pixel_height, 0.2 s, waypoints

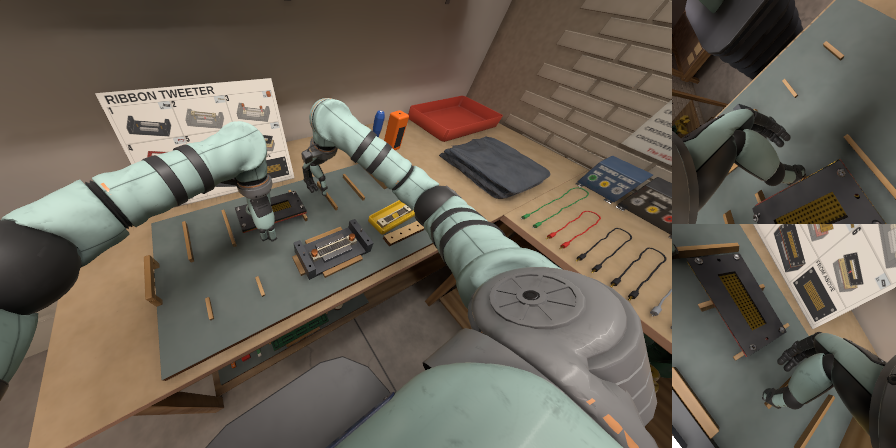R -20 420 468, 26 92 -30, -61 40 69, 37, tips 12 14 104, 18 64 105, 4 64 105. L -153 425 336, -29 88 38, -53 -48 70, 38, tips 12 -14 104, 18 -64 105, 4 -65 105. Base. Camera 515, 5 77 64, 100 -7 0

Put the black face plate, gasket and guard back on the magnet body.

R301185091493500493499t500500500i500500500m500500500 L254218081510503507501t500500500i500500500m500500499 B500500500
